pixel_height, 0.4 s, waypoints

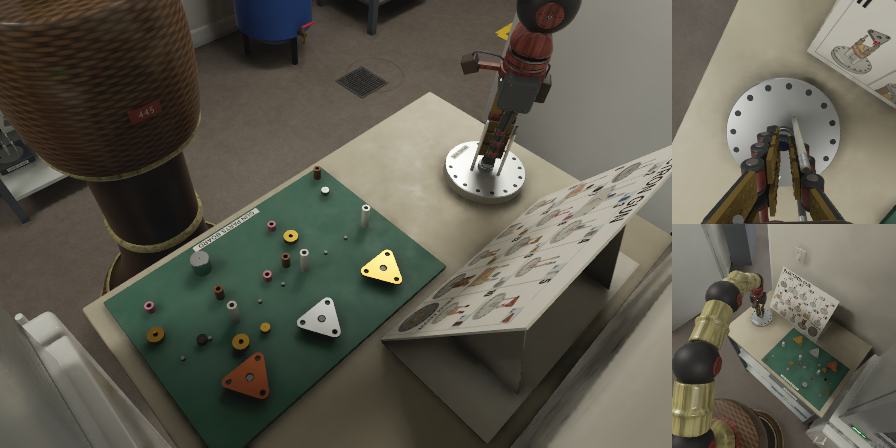R 296 601 657, -1 100 1, -24 0 -97, 9. Base. Camera 666, 2 78 63, 100 -2 0

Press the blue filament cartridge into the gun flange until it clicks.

R487156051500500499491 B501500500
